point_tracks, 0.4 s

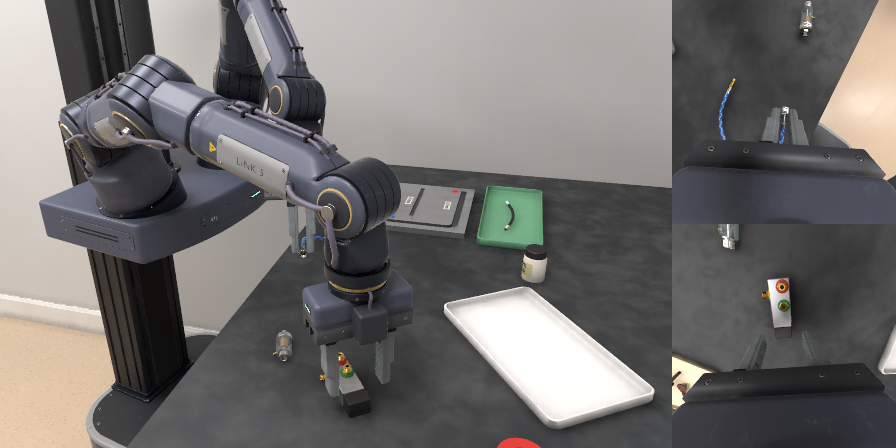R 25 176 689, 2 91 42, 94 -16 31, 52. L -52 33 937, 3 100 9, -100 4 -4, 12. Camera 504, -2 -90 -43
0: (356.5, 285.9, 0.638)
1: (327.6, 383.3, 0.678)
2: (385.2, 368.3, 0.700)
10: (299.0, 167.3, 0.927)
11: (291.8, 244.6, 0.937)
12: (312.1, 243.8, 0.938)

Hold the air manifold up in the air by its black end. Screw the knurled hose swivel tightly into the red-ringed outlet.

0: (356.1, 294.9, 0.643)
1: (331.6, 389.9, 0.685)
2: (380.7, 376.9, 0.704)
10: (298.9, 167.7, 0.927)
11: (295.5, 244.8, 0.937)
12: (308.3, 244.3, 0.938)
